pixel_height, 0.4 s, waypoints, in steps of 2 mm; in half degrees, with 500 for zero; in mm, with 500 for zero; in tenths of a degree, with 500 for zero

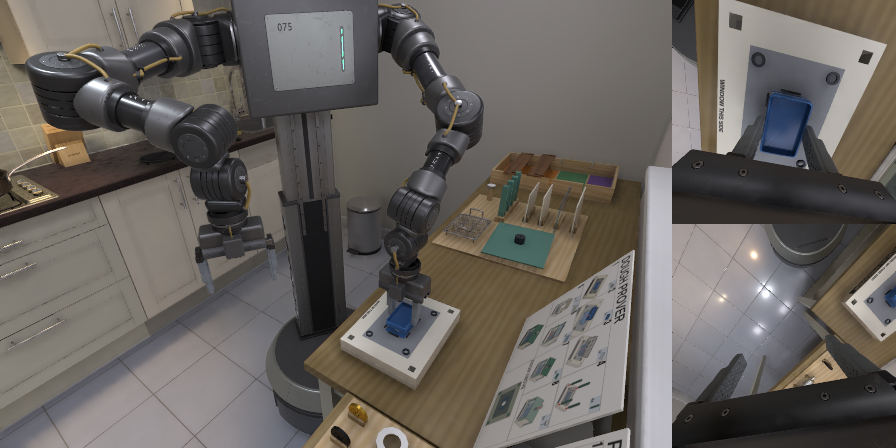R -206 410 562, 0 100 0, 96 0 28, 110. L 128 605 657, 0 100 0, 79 0 -61, 51. Base. Camera 1413, -3 47 88, 100 6 0

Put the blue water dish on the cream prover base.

R242278501 L401319396501500500498 B500500500
